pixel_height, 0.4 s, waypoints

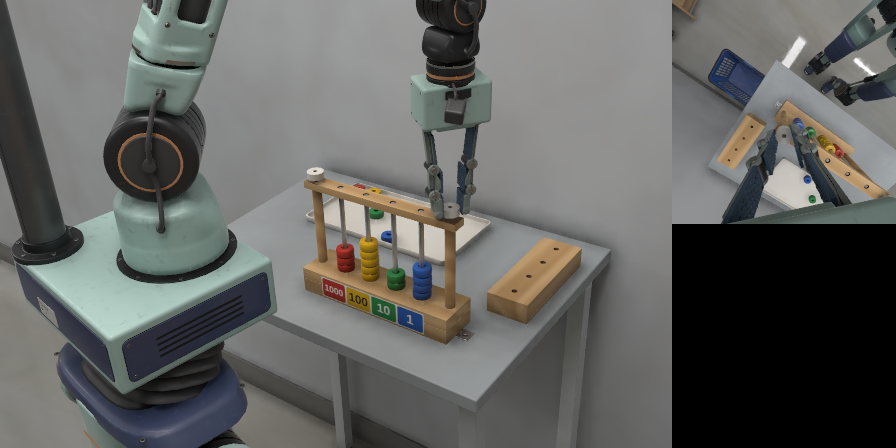R 125 553 1041, 0 100 0, -98 0 -22, 25. Base. Camera 781, -3 49 87, 100 7 0

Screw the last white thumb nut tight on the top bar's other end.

R450199227500593500490 B500500500
